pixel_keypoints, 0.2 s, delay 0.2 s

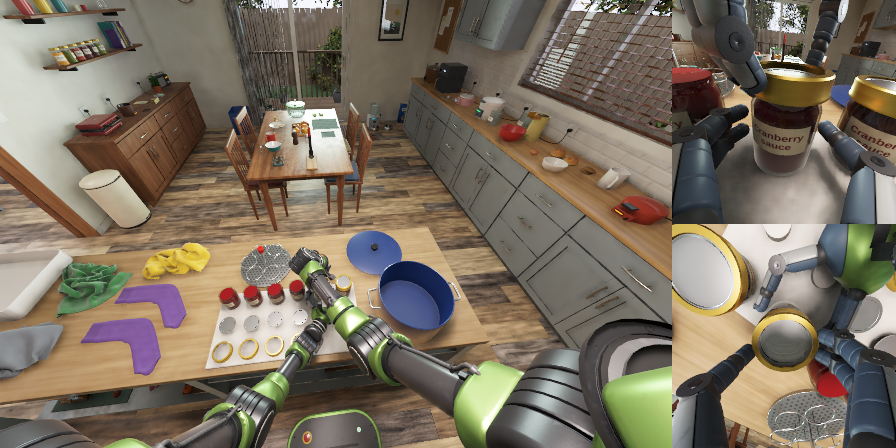R -69 244 952, 0 70 71, -61 56 -56, 64, tips 0 -40 145, 12 43 147, -12 40 147. L -66 296 988, -10 -62 78, 100 -7 7, 76, tips 0 47 146, 12 -46 147, -12 -46 147. Base. Camera 1834, 0 -70 -71

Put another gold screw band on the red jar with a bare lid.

R481560500488575496477592504t500501500i500499500m500500500 L486636500492597499476600501t500488500i500512500m500512500 B500500500
